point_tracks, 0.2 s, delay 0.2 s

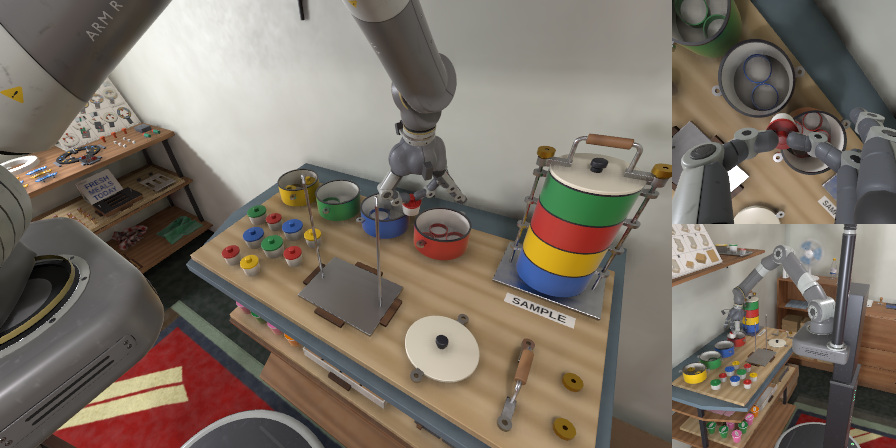R 179 -58 746, 12 62 78, 97 -23 3, 9, tips 0 -19 157, 30 95 176, 0 13 160, -30 106 171. Base. Camera 582, -11 -78 -62
0: (415.3, 158.2, 0.652)
1: (405.5, 199.5, 0.745)
2: (417.5, 196.7, 0.746)
3: (0.000, -0.019, 0.157)
4: (0.030, 0.095, 0.176)
5: (0.000, 0.013, 0.160)
6: (-0.030, 0.106, 0.171)
base: (0.000, 0.000, 0.000)

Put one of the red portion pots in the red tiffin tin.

0: (450.3, 159.2, 0.650)
1: (437.7, 198.1, 0.746)
2: (446.6, 197.5, 0.744)
3: (0.000, -0.015, 0.155)
5: (0.000, 0.005, 0.156)
6: (-0.030, 0.108, 0.171)
